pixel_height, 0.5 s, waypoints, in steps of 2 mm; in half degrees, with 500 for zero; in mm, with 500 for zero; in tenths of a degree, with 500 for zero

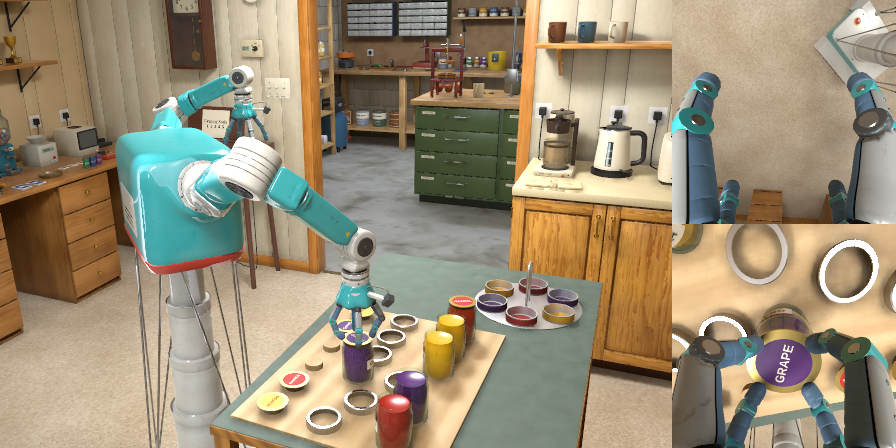R 28 688 1253, 1 100 0, -100 1 -6, 50, tips 0 -32 122, 33 0 122, 0 32 122, -33 0 122. L -323 441 2196, 0 100 0, 44 0 -90, 126, tips 0 73 123, 73 0 123, 0 -73 123, -73 0 123. Base. Camera 1645, -1 33 95, 100 3 0

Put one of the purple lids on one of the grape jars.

R356334478500500501524t500488501i511500501m500511501r489500501 L245139602 B500500500
